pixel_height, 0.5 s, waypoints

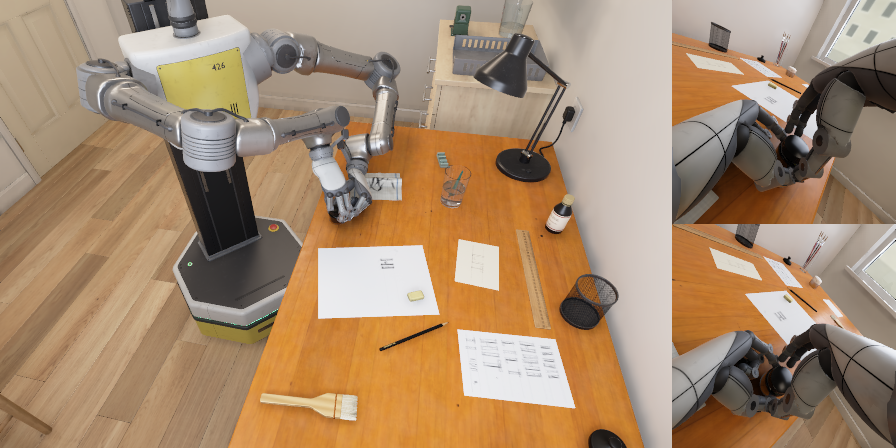R -3 756 829, 0 100 0, 39 0 -92, 60, tips 12 11 134, 26 87 135, 7 86 135, -11 43 71. L 3 783 830, -62 50 -60, -69 1 72, 26, tips 13 -19 134, 21 -73 136, 7 -49 68, -11 -46 60. Camera 801, -1 70 71, 100 1 0

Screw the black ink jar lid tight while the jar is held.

R336197084500500500501t500501500i500502500m500502500r500500500 L339214018500500500501t500501500i498500500m500500499r500500500
